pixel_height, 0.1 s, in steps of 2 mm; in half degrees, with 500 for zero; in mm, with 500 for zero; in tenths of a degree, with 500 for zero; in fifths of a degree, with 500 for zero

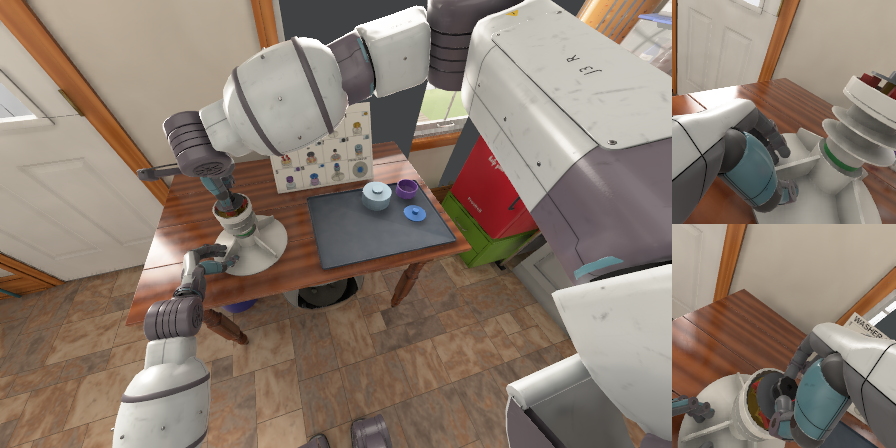R -293 433 439, -2 100 -1, -34 0 94, 14, tips 25 34 133, 26 81 135, 9 56 79. L -342 609 365, 41 59 70, 86 0 -51, 35, tips 21 -30 153, 30 -86 154, 6 -86 155. Base. Head -17 51. Camera 1402, 0 78 63, 100 0 0

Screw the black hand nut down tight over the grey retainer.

R229197483500540499486t500506498i501491497m500500500 L226254396500500500501t500500500i500500500m500500500
